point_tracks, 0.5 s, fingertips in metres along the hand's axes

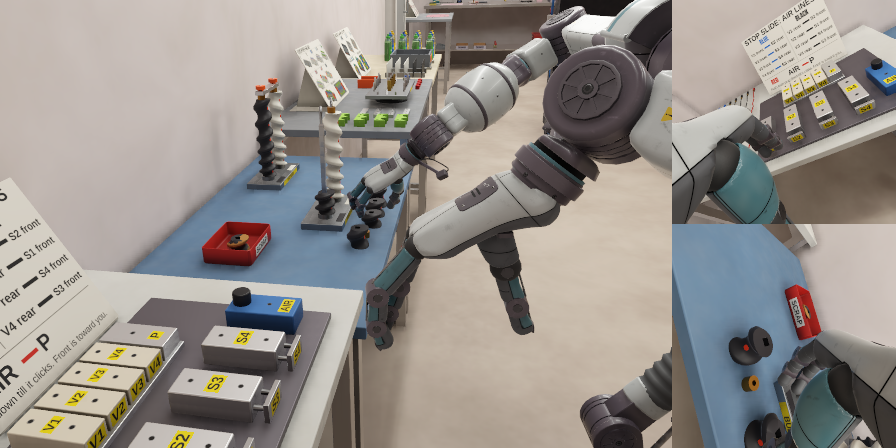R 107 -49 1565, -12 61 79, -95 16 -27, 70, tips 21 13 154, 34 103 155, 9 104 154. L 120 101 595, 4 92 40, 100 -3 -2, 119, tips 22 14 152, 30 -130 154, 6 -130 154. Base. Camera 664, -4 -92 -40
0: (382.6, 175.2, 1.470)
1: (389.9, 202.4, 1.577)
2: (358.9, 207.6, 1.553)
3 thumb: (0.021, 0.013, 0.154)
4 index: (0.034, 0.103, 0.155)
5 middle: (0.009, 0.104, 0.154)
10: (456.7, 213.1, 0.547)
11: (519.2, 318.5, 0.594)
12: (384.1, 322.7, 0.596)
13 thumb: (0.022, 0.014, 0.152)
14 index: (0.030, -0.130, 0.154)
15 middle: (0.006, -0.130, 0.154)
base: (0.000, 0.000, 0.000)

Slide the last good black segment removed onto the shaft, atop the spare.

0: (377.8, 186.8, 1.521)
1: (385.3, 212.5, 1.627)
2: (355.1, 217.6, 1.603)
10: (456.8, 213.2, 0.547)
11: (519.2, 318.6, 0.593)
12: (384.1, 322.7, 0.596)
